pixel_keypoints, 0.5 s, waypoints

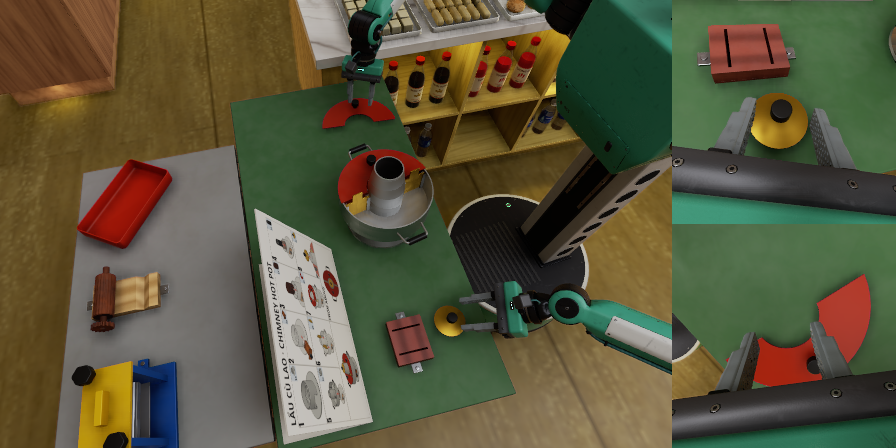R 73 -373 1192, -2 66 75, -97 -19 14, 50. L 299 206 910, -80 23 56, 9 -87 49, 52. Base. Camera 970, -2 -49 -87

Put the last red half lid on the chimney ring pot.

R519254553529301563508303555 L684624500 B500500500
